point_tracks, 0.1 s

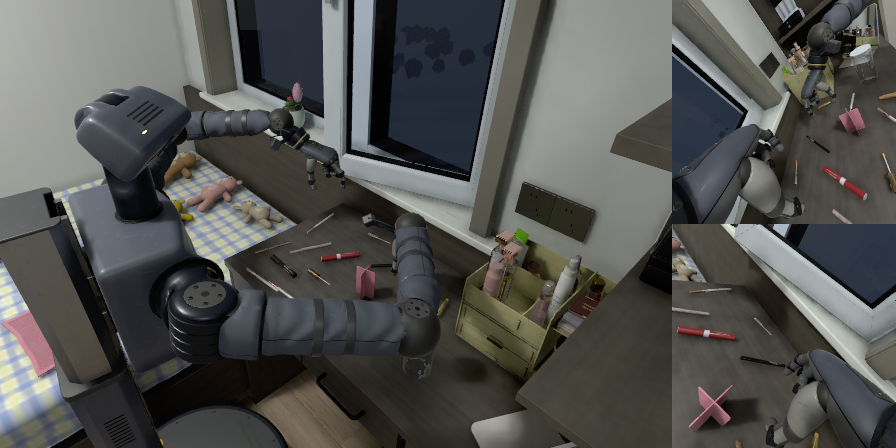R 167 102 1204, -11 79 61, 34 -54 77, 45, tips 15 6 121, 15 89 126, 7 43 74, -10 40 66, -21 39 59. L -20 -111 1289, 20 84 50, -94 2 34, 50, tips 15 -2 125, 15 -89 124, 6 -44 74, -10 -40 66, -21 -39 60. Base. Camera 880, 0 -82 -57
0: (406.5, 226.1, 1.131)
1: (394.4, 268.7, 1.179)
2: (399.9, 254.0, 1.229)
3: (0.015, 0.006, 0.121)
4: (0.015, 0.089, 0.126)
5: (0.007, 0.043, 0.074)
6: (-0.010, 0.040, 0.066)
7: (-0.021, 0.039, 0.059)
10: (318.9, 145.4, 1.228)
11: (316.7, 184.8, 1.300)
12: (339.4, 183.7, 1.277)
13: (0.015, -0.002, 0.125)
14: (0.015, -0.089, 0.124)
15: (0.006, -0.044, 0.074)
16: (-0.010, -0.040, 0.066)
17: (-0.021, -0.039, 0.060)
base: (0.000, 0.000, 0.000)

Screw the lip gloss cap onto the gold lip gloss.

0: (415.5, 229.7, 1.113)
1: (400.3, 268.7, 1.173)
2: (409.8, 258.8, 1.206)
3: (0.016, 0.016, 0.107)
4: (0.016, 0.078, 0.108)
10: (327.8, 152.4, 1.241)
11: (325.8, 190.9, 1.311)
12: (344.5, 189.0, 1.301)
13: (0.015, -0.012, 0.112)
14: (0.016, -0.077, 0.107)
